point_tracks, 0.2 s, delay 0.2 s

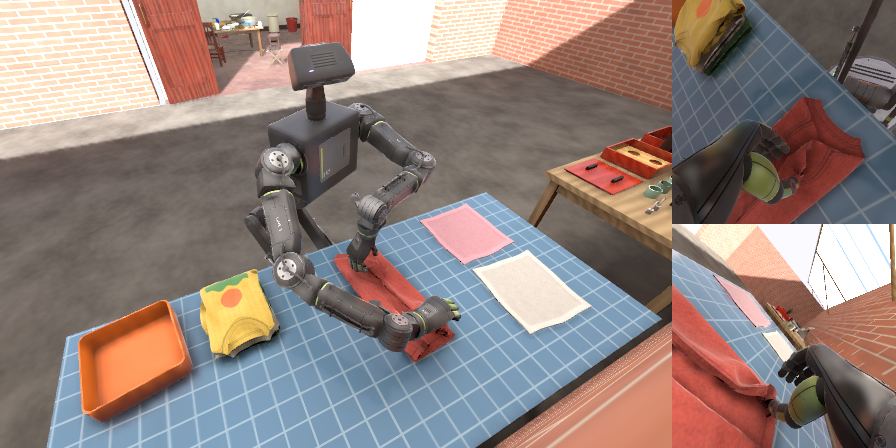R 285 263 849, 48 53 70, 64 -75 13, 35, tips 15 22 124, 21 72 126, 4 72 125, -13 73 122, -27 74 109. L 104 110 994, 48 48 73, 78 -61 -11, 36, tips 15 -21 124, 21 -72 125, 4 -72 125, -13 -73 122, -27 -75 110. Base. Camera 1607, 0 -74 -68
0: (425.8, 302.6, 0.765)
1: (431.6, 325.6, 0.846)
2: (443.5, 309.7, 0.853)
3: (0.015, 0.022, 0.124)
4: (0.021, 0.072, 0.126)
5: (0.004, 0.072, 0.125)
6: (-0.013, 0.073, 0.122)
7: (-0.027, 0.074, 0.109)
10: (350.5, 240.6, 0.906)
11: (373.8, 251.8, 0.991)
12: (360.1, 262.1, 0.997)
13: (0.015, -0.021, 0.124)
14: (0.021, -0.072, 0.125)
15: (0.004, -0.072, 0.125)
16: (-0.013, -0.073, 0.122)
17: (-0.027, -0.075, 0.110)
base: (0.000, 0.000, 0.000)

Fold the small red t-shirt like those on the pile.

0: (432.4, 290.8, 0.775)
1: (431.9, 322.2, 0.843)
2: (443.0, 307.0, 0.863)
6: (-0.013, 0.072, 0.122)
7: (-0.028, 0.073, 0.110)
10: (363.7, 234.0, 0.907)
11: (378.1, 251.3, 0.999)
12: (363.5, 260.0, 0.994)
13: (0.015, -0.021, 0.125)
15: (0.004, -0.073, 0.125)
16: (-0.013, -0.072, 0.122)
17: (-0.028, -0.074, 0.109)
